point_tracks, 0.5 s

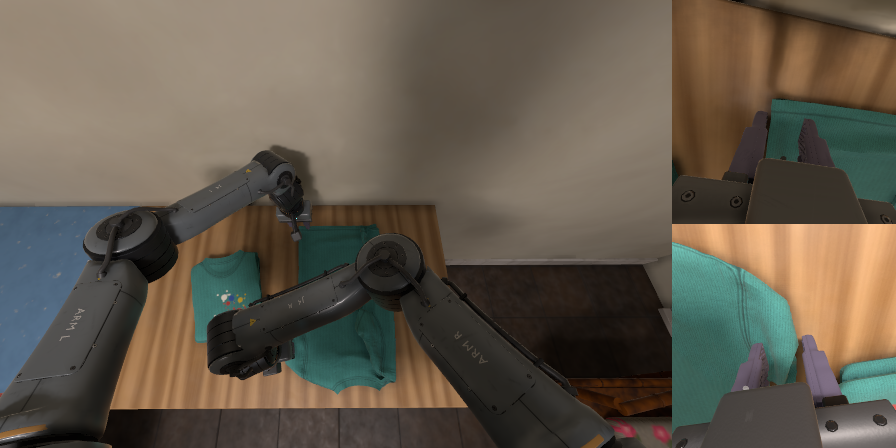R -139 327 676, 8 41 91, -98 20 0, 36. L -112 1 832, 5 37 93, 100 -3 -4, 33. Base. Head 0 66. Camera 816, 0 -41 -91
0: (266.7, 350.9, 0.567)
1: (292.2, 347.0, 0.676)
2: (271.0, 351.2, 0.676)
10: (292.2, 207.2, 0.721)
11: (308.1, 223.1, 0.831)
12: (291.5, 223.6, 0.834)
base: (0.000, 0.000, 0.000)
head: (0.000, 1.150)

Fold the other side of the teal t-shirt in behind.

0: (271.7, 350.5, 0.609)
1: (295.3, 346.8, 0.718)
2: (275.4, 350.8, 0.719)
10: (294.1, 214.3, 0.757)
11: (309.1, 228.8, 0.867)
12: (293.2, 229.1, 0.869)
